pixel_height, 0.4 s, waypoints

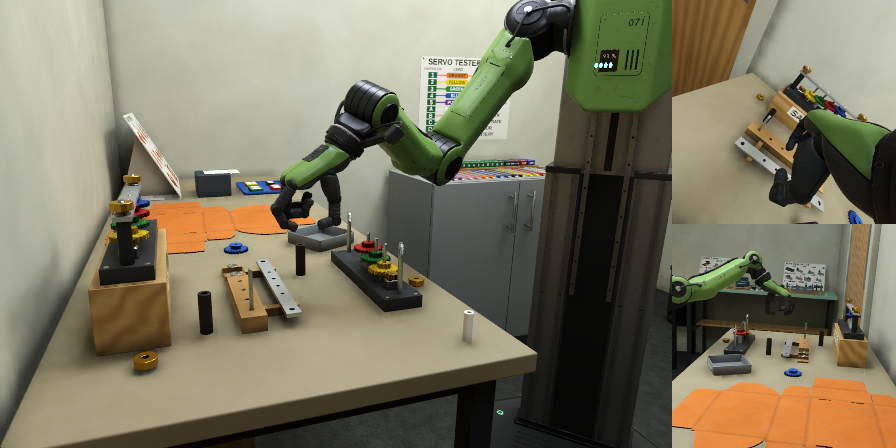R -44 198 734, -5 100 1, -91 -5 -40, 19, tips 17 23 106, 17 70 108, 6 44 74, -10 40 66. Base. Camera 312, 0 24 97, 100 0 0

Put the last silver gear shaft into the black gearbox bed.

R245258100495487503501t500500500m500500500r500500500 B500500500
